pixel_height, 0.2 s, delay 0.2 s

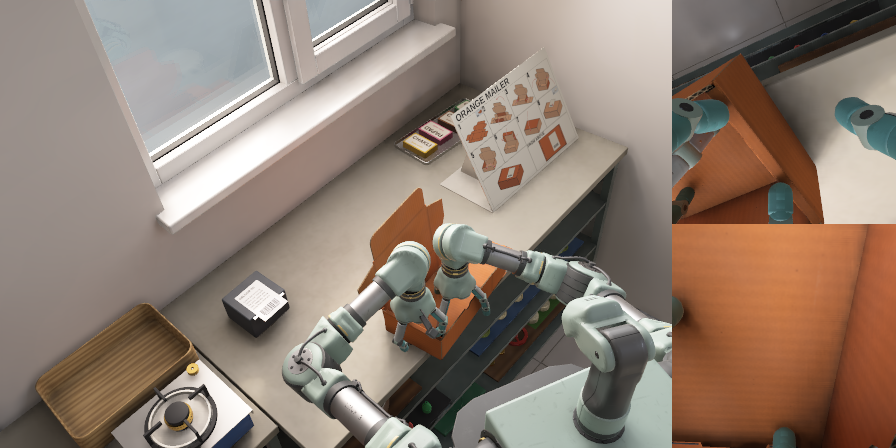R 125 1271 959, -1 100 -1, 42 -1 -91, 131, tips 0 -76 149, 64 37 149, -62 36 150. L 26 1200 854, 2 100 3, -62 4 -78, 73, tips 0 44 147, 38 -25 147, -37 -25 147. Base. Camera 1291, -9 70 71, 99 13 0

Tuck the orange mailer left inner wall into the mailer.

R452312021501505499492t500504500i494496501m503498500 L415336074497500502509t500500500i503498502m493496501 B500500500
